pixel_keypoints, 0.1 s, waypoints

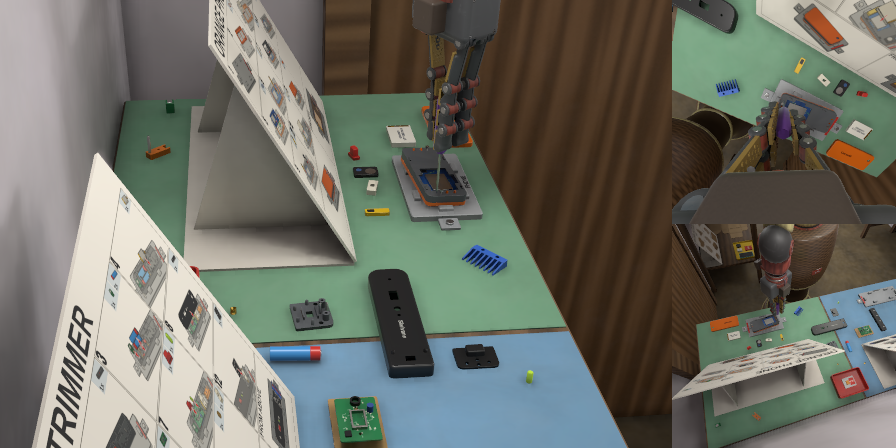R 126 -112 1127, -2 85 53, -58 -45 68, 14. Base. Camera 1418, 2 -85 -53

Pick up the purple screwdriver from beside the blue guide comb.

R618209500616361503602349497 B500500500
